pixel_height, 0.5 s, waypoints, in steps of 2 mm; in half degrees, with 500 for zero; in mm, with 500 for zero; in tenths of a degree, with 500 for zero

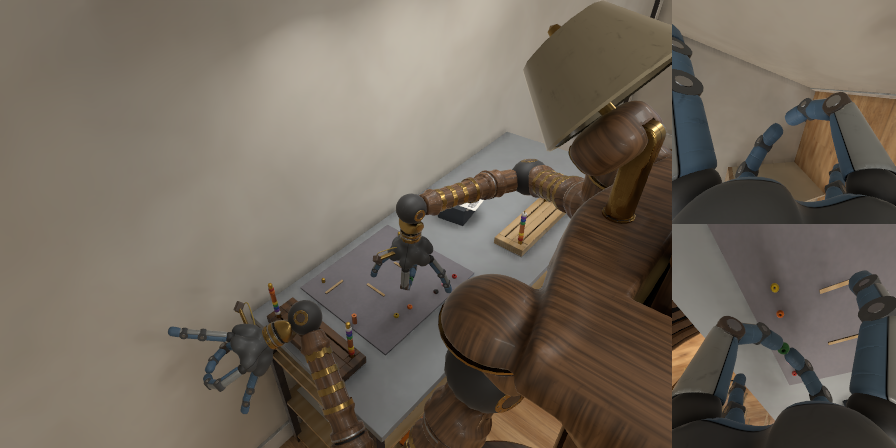R 124 1058 995, -1 100 1, 36 0 93, 12, tips 0 -16 162, 116 0 176, 0 16 162, -116 0 177. L -411 958 636, -89 36 -26, -16 28 95, 12, tips 0 16 163, 144 0 159, 0 -16 163, -143 0 160. Base. Camera 2023, -6 63 77, 100 10 0

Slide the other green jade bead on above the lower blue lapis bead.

R436252502499495499488t500504497i500500500m500493496r500500500 L205374533t500500500i502500498m500500499r496500496 B500500500
